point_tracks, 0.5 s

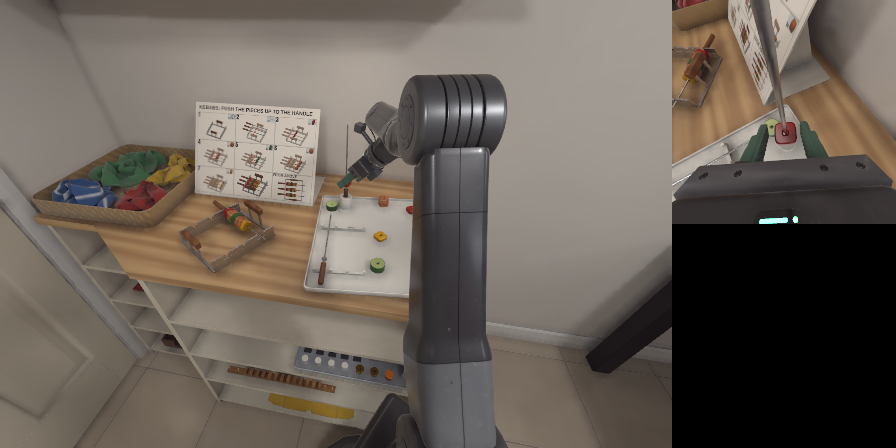R 30 -133 872, -58 36 73, 51 -54 67, 45. Base. Head 40 39. Camera 673, 0 -78 -63
0: (371.8, 158.2, 0.784)
1: (339.7, 183.8, 0.850)
2: (350.1, 174.3, 0.894)
base: (0.000, 0.000, 0.000)
head: (0.691, 0.681)

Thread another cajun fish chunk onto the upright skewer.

0: (386.0, 160.1, 0.765)
1: (352.0, 186.3, 0.831)
2: (361.9, 176.5, 0.874)
head: (0.689, 0.681)
